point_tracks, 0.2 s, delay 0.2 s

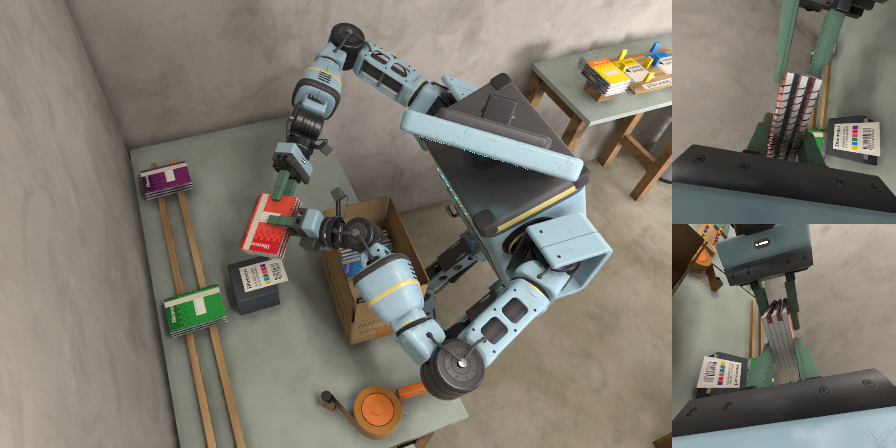R -127 -55 1153, -27 90 -35, -33 -43 -84, 28. L -130 1 1123, -90 -12 43, 34 44 83, 32. Base. Camera 1211, 3 -61 -79
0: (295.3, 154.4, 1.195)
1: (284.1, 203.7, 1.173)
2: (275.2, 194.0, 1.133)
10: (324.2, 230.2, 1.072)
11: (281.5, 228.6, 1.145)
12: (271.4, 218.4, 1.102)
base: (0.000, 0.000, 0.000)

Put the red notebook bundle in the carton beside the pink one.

0: (294.7, 153.9, 1.193)
1: (287.1, 207.0, 1.187)
2: (270.8, 189.3, 1.115)
10: (324.6, 230.3, 1.074)
11: (279.0, 225.5, 1.134)
12: (275.1, 221.6, 1.117)
